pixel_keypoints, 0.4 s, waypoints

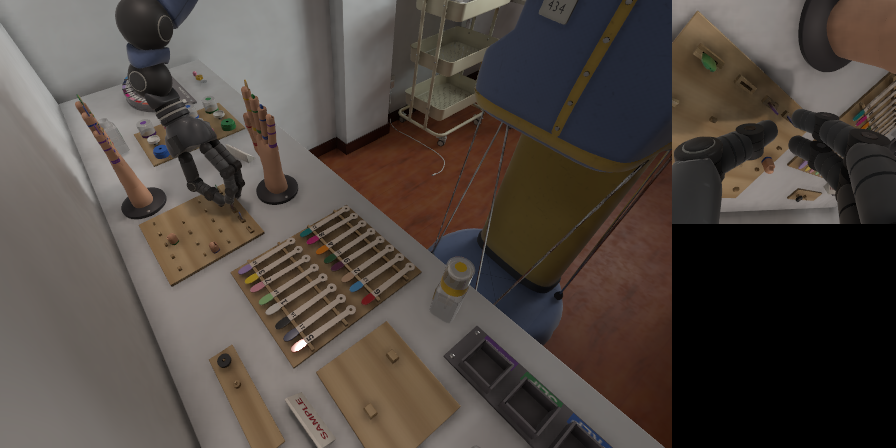R -248 -65 769, 42 82 38, 87 -26 -41, 12, tips 0 -18 177, 15 17 178, -15 16 178. Base. Camera 1365, -5 -66 -75

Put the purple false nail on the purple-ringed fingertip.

R360389512386463511395459514t500502500i500500500m500500500 B500500500
